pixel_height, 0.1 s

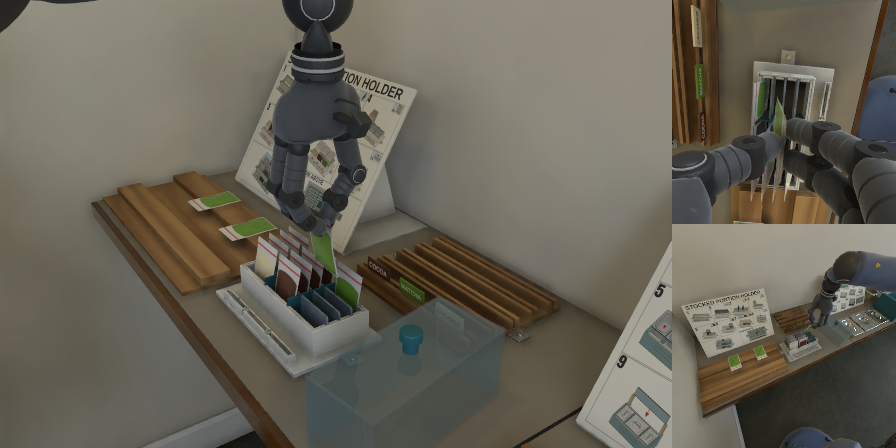R -26 342 736, -2 100 5, -82 1 -58, 0, tips 0 -13 175, 15 10 177, -15 8 177. Base. Camera 518, 0 44 90, 100 1 0

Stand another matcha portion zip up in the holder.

R323236149499500500500t500504498i500497499m500498499 B500500500
